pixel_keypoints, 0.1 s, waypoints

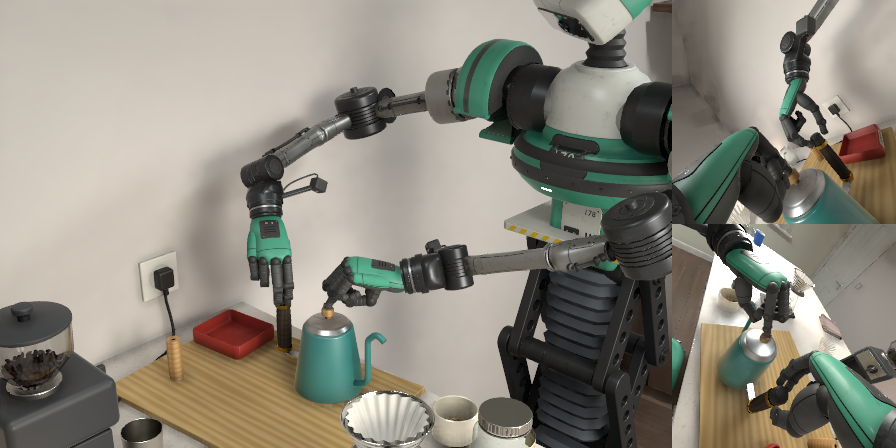R -99 124 1467, 2 93 37, 16 37 -92, 29, tips 14 25 124, 24 69 125, 6 69 125, -10 41 61, -22 40 55. L -7 138 1398, -64 70 32, 77 61 18, 0, tips 21 -44 80, 17 -51 125, 6 -44 75, -10 -40 66, -22 -39 60. Base. Camera 811, -1 -93 -37

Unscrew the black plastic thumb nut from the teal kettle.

R441509501450592501439611499t500500500m500500500r500500502l501499504 L540554501499631501490621501t500499500i500501499m500500501r500500501l500500500 B500500500
